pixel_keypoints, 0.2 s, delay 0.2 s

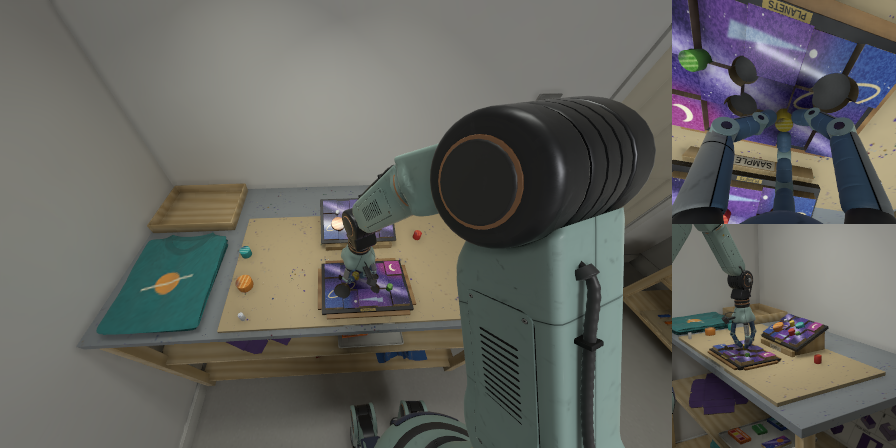R 63 156 703, 1 65 76, -98 -15 14, 22, tips 0 -18 147, 16 10 147, -17 10 146. Base. Camera 678, 0 -68 -74

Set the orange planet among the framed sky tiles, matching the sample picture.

R521538490527572491511569493t500498500i502500500m499500500 B500500500
